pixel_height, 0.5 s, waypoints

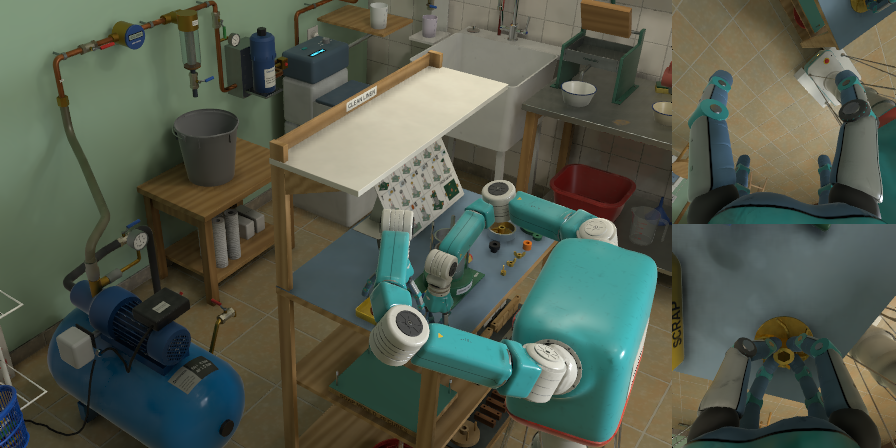R 278 1462 1714, 0 100 1, 50 1 -87, 15, tips 0 -13 123, 13 0 123, 0 15 123, -15 0 123. L 134 1174 1463, 0 100 0, 47 0 88, 126, tips 0 73 123, 73 0 123, 0 -73 123, -73 0 123. Base. Camera 1486, 0 55 84, 100 0 0

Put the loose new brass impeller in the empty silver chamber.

R442304097500502500486t500515492i481500489m500481490r520500489 L392300312500500500500 B500500500
